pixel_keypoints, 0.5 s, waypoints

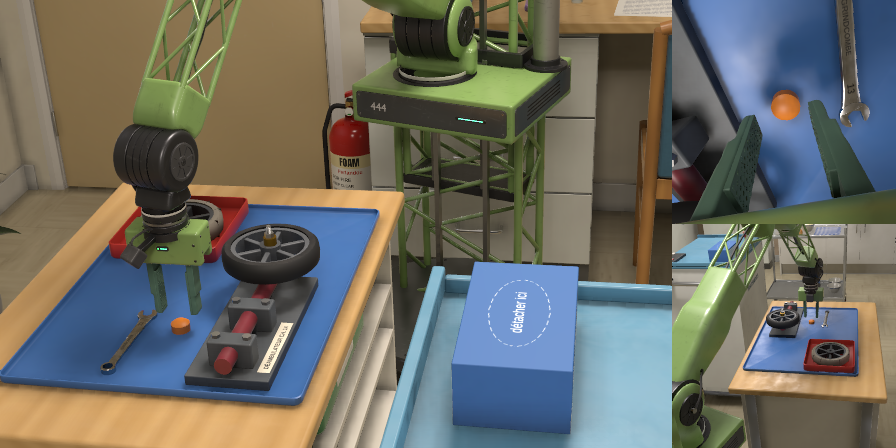R -231 126 1646, 7 90 43, -97 -4 24, 43. Base. Camera 1600, -6 -90 -44

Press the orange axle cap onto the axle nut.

R334545508363654509328651508 B500500500
